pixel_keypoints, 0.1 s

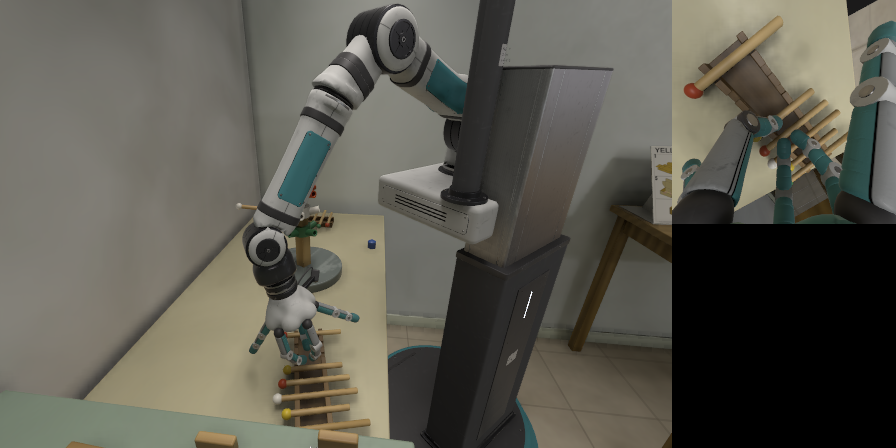R -59 258 657, 26 89 36, 12 34 -93, 18, tips 0 -17 147, 113 -37 129, 10 13 147, -10 14 147, -113 -37 129. Base. Camera 576, 0 -91 -41

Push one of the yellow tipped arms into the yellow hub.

R453632516470689519470711511t500500500i500500500m500500500r500500500l500500500 B500500500
